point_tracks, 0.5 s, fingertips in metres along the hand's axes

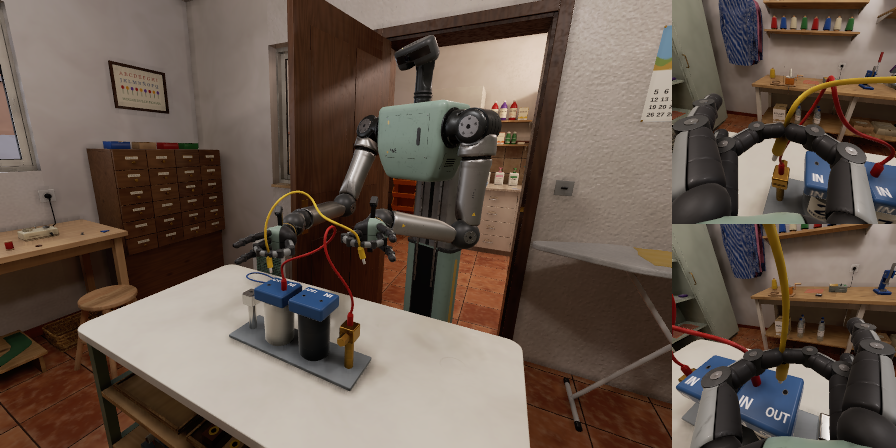R -176 80 772, -16 34 -93, -99 -8 14, 0, tips 0 -10 129, 23 77 146, 0 4 130, -23 77 146. L 58 49 709, -33 24 -91, -94 -7 32, 0, tips 0 10 130, 23 -76 146, 0 -6 132, -23 -76 146. Base. Camera 521, 2 -97 -25
0: (281.5, 236.5, 0.884)
1: (269.9, 254.6, 0.771)
2: (262.4, 253.8, 0.774)
3 thumb: (0.000, -0.010, 0.129)
4 index: (0.023, 0.077, 0.146)
5 middle: (0.000, 0.004, 0.130)
6 ring: (-0.023, 0.077, 0.146)
10: (370.7, 230.4, 0.819)
11: (355.4, 243.6, 0.712)
12: (363.6, 244.4, 0.706)
13 thumb: (0.000, 0.010, 0.130)
14 index: (0.023, -0.076, 0.146)
15 middle: (0.000, -0.006, 0.132)
16 ring: (-0.023, -0.076, 0.146)
base: (0.000, 0.000, 0.000)

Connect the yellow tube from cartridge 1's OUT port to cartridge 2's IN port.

0: (280.7, 242.3, 0.880)
1: (269.9, 258.7, 0.764)
2: (262.3, 257.8, 0.767)
3 thumb: (0.000, 0.002, 0.121)
5 middle: (0.000, -0.015, 0.117)
6 ring: (-0.023, 0.076, 0.146)
10: (337.0, 253.6, 0.804)
11: (317.9, 271.8, 0.697)
12: (326.0, 272.6, 0.691)
13 thumb: (0.000, -0.009, 0.115)
14 index: (0.023, -0.077, 0.145)
15 middle: (0.000, 0.022, 0.107)
16 ring: (-0.023, -0.077, 0.145)
